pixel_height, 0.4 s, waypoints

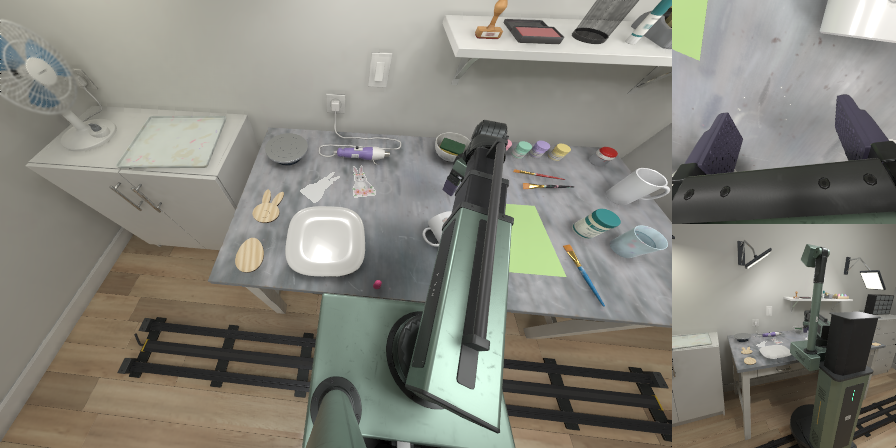R 416 578 509, 2 100 -7, -86 -2 -51, 94. Base. Head 6 59. Camera 698, 0 85 52, 100 0 0

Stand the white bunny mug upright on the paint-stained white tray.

R458218121496534496500
